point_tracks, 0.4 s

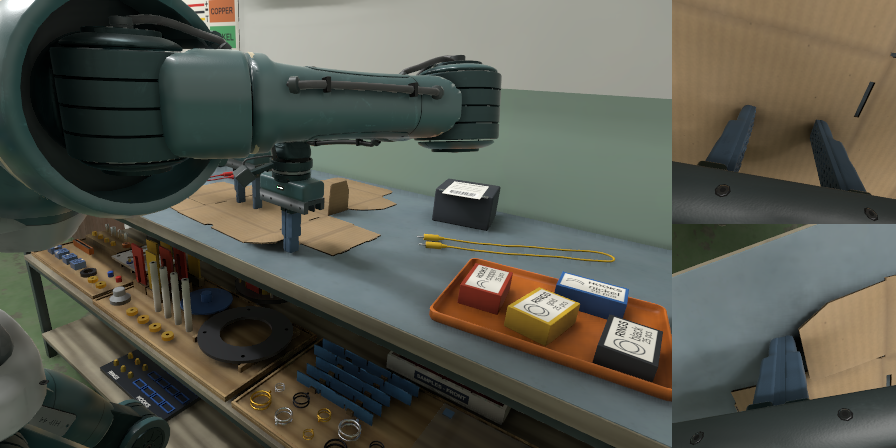R -78 35 745, -4 94 35, -74 -26 62, 0. L -199 -54 975, -4 94 35, -75 -26 61, 50. Base. Camera 307, 4 -94 -34
0: (290.4, 176.3, 0.704)
1: (294.2, 244.9, 0.739)
2: (286.5, 241.6, 0.751)
10: (246.1, 146.8, 0.932)
11: (238.7, 195.8, 0.996)
12: (257.8, 202.7, 0.953)
base: (0.000, 0.000, 0.000)

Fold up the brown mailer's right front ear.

0: (287.5, 170.0, 0.709)
1: (290.3, 238.4, 0.745)
2: (282.7, 235.0, 0.757)
10: (246.1, 153.1, 0.937)
11: (238.6, 201.6, 1.000)
12: (257.6, 208.7, 0.957)
